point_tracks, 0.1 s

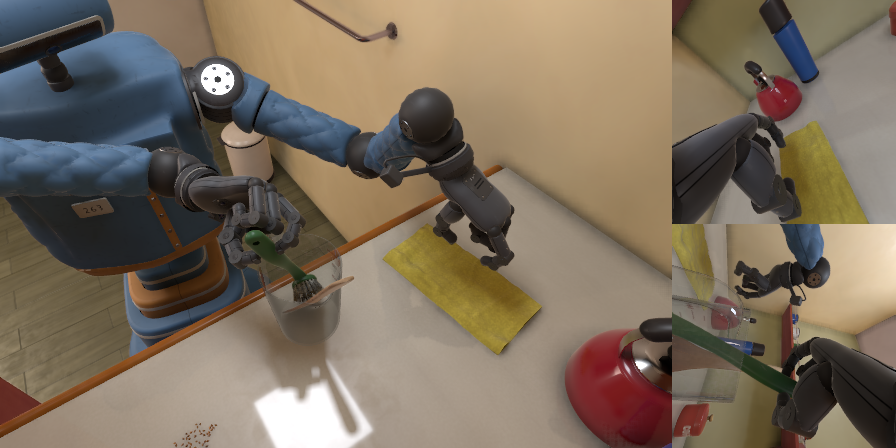R -81 40 507, 33 82 -48, 85 -47 -23, 8, tips 17 29 107, 25 62 108, 6 45 63, -14 43 56. L 204 41 647, 7 68 73, -78 -42 46, 28, tips 17 -16 107, 27 -77 109, 6 -44 75, -13 -40 66. Camera 602, -5 -67 -74
0: (245.2, 179.1, 0.564)
1: (258.3, 261.2, 0.510)
2: (277.2, 250.6, 0.504)
3: (0.017, 0.029, 0.107)
4: (0.025, 0.062, 0.108)
5: (0.006, 0.045, 0.063)
6: (-0.014, 0.043, 0.056)
10: (483.1, 192.6, 0.559)
11: (454.2, 243.2, 0.658)
12: (483.0, 257.1, 0.636)
13: (0.017, -0.016, 0.107)
14: (0.027, -0.077, 0.109)
15: (0.006, -0.044, 0.075)
16: (-0.013, -0.040, 0.066)

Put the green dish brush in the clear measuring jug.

0: (246.0, 181.6, 0.567)
1: (261.7, 262.0, 0.512)
2: (275.2, 254.5, 0.508)
3: (0.022, 0.046, 0.099)
4: (0.024, 0.045, 0.099)
6: (-0.013, 0.043, 0.056)
10: (483.0, 192.3, 0.559)
11: (454.0, 242.9, 0.658)
12: (483.1, 257.0, 0.636)
14: (0.026, -0.077, 0.109)
16: (-0.013, -0.040, 0.067)
